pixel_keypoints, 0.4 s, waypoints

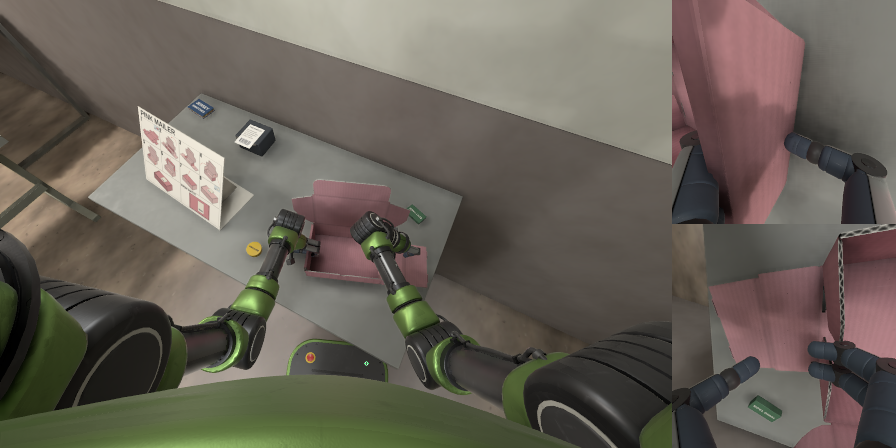R 200 106 961, 20 41 89, -97 -2 23, 46, tips 0 -32 129, 12 31 130, -12 31 131. L -88 104 1030, 47 42 77, -87 12 47, 5, tips 0 9 125, 12 -14 130, -12 -13 131. Base. Camera 971, 0 -46 -89

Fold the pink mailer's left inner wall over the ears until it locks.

R557529504570547501547546505t500500500i500500501m500501501 L455526516474544510476543514t500489495i500511493m500512493 B500500500
